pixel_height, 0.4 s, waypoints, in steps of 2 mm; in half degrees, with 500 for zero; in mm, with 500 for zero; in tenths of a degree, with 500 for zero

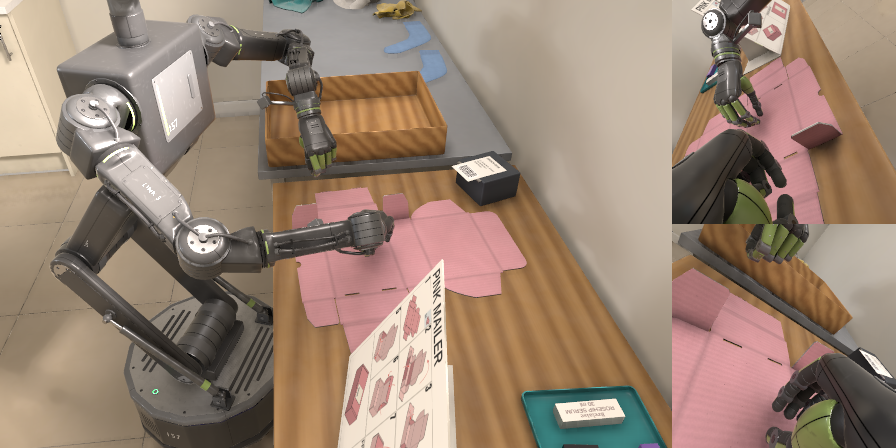R 46 822 947, 4 97 23, 18 -23 96, 15, tips 15 32 125, 21 61 125, 4 62 125, -12 62 122, -28 63 110. L -79 758 1152, -1 100 0, -36 -1 93, 1, tips 17 -35 106, 18 -59 108, 6 -44 74, -10 -40 66, -21 -39 60. Base. Camera 1639, -2 62 78, 100 3 0

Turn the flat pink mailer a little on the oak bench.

R381236409505500499501t500499499i500501501m500499500r500500500l500500500 L309191413500496499500t500500500i500500500m500500500r500500500l501500499 B500500500
